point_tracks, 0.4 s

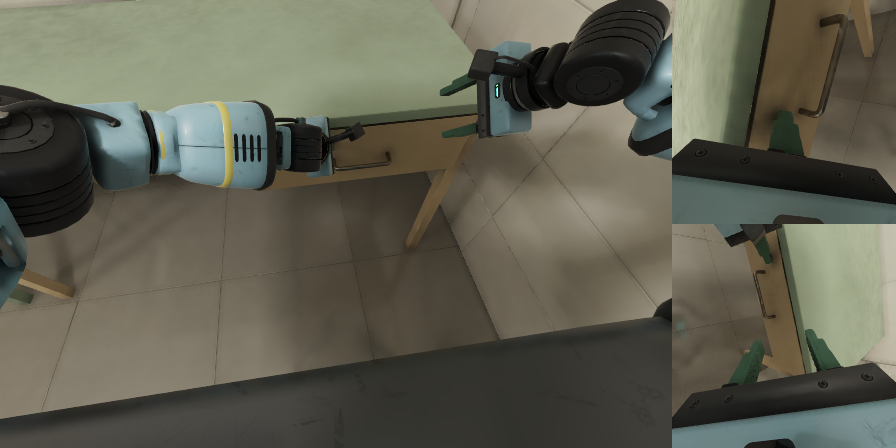R 194 -190 468, -37 -10 92, -12 -98 -16, 58. L -16 -178 639, 20 -27 94, 11 96 25, 0. Base. Head -8 58. Camera 1182, 0 -53 -85
0: (519.3, 86.2, 0.357)
1: (450.5, 135.1, 0.474)
2: (448.1, 86.8, 0.461)
10: (314.1, 146.7, 0.526)
11: (328.5, 150.6, 0.642)
12: (327.5, 141.7, 0.637)
base: (0.000, 0.000, 0.000)
head: (-0.140, 1.014)

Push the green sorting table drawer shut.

0: (519.1, 86.4, 0.358)
1: (450.4, 135.2, 0.474)
2: (448.0, 87.1, 0.462)
10: (313.7, 139.5, 0.529)
11: (328.2, 143.4, 0.644)
12: (327.3, 134.5, 0.638)
head: (-0.139, 1.012)
